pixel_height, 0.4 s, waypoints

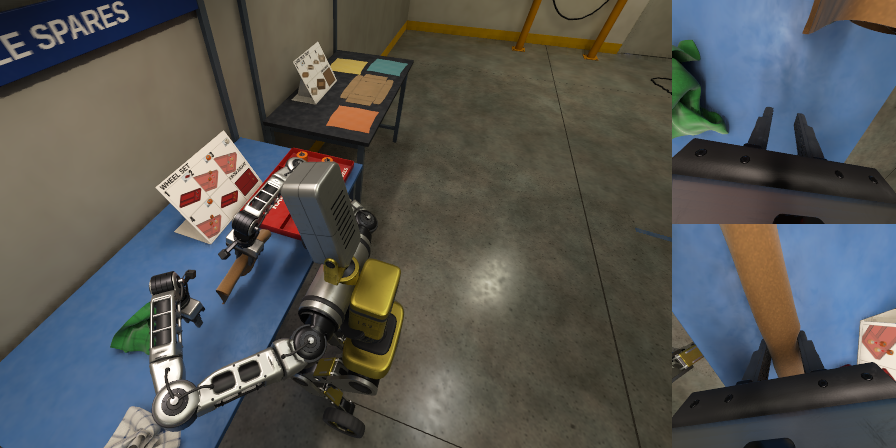R -313 867 631, -23 97 9, -90 -25 35, 35. L -437 902 422, 0 100 0, 93 0 -36, 31. Base. Camera 1005, 0 74 68, 100 0 0

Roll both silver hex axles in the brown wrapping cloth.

R244258140500500500490 L193320103
